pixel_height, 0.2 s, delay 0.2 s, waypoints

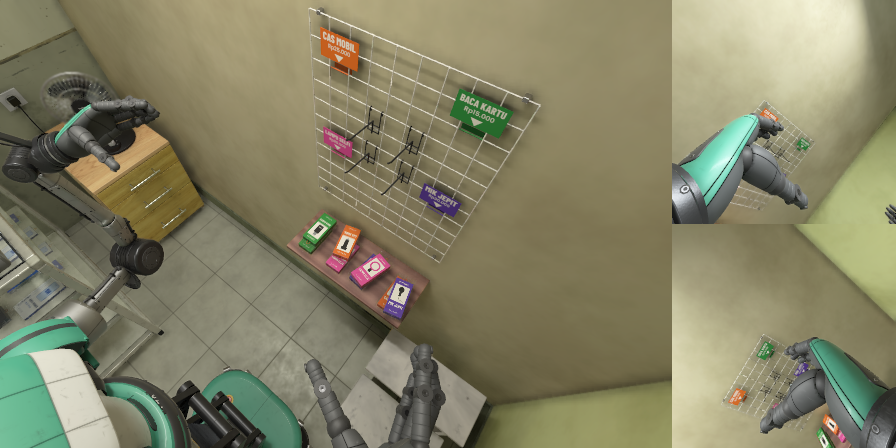R 39 366 56, -14 -4 99, 98 11 14, 96, tips 15 -12 123, 21 106 124, 4 106 125, -13 107 122, -28 104 102. L -356 413 434, 92 -2 -38, -35 35 -87, 96, tips 15 12 123, 21 -106 124, 4 -106 125, -13 -107 122, -28 -104 102. Base. Camera 1131, 1 85 52, 100 -1 0

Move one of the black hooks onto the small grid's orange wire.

R370363765 L128134718 B508501498
